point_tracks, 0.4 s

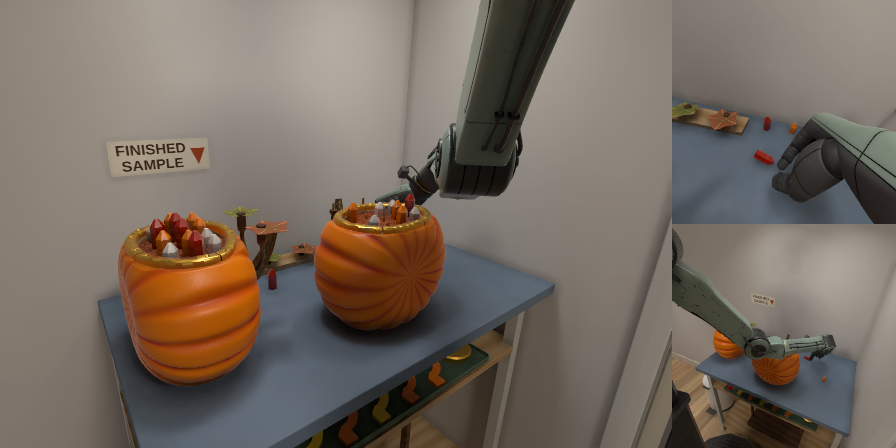R 111 38 997, -33 94 9, -43 -24 87, 0, tips 19 42 149, 21 70 151, 8 53 89, -13 48 80. Base. Camera 414, 2 -95 -31
0: (392.6, 194.4, 0.986)
1: (379.1, 238.4, 0.988)
2: (375.1, 236.3, 1.006)
3: (0.019, 0.042, 0.149)
4: (0.021, 0.070, 0.151)
5: (0.008, 0.053, 0.089)
6: (-0.013, 0.048, 0.080)
base: (0.000, 0.000, 0.000)

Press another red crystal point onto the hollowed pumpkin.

0: (382.2, 199.0, 0.994)
1: (364.8, 241.6, 0.993)
2: (359.2, 237.0, 1.025)
3: (0.019, 0.031, 0.149)
4: (0.020, 0.081, 0.150)
5: (0.007, 0.052, 0.090)
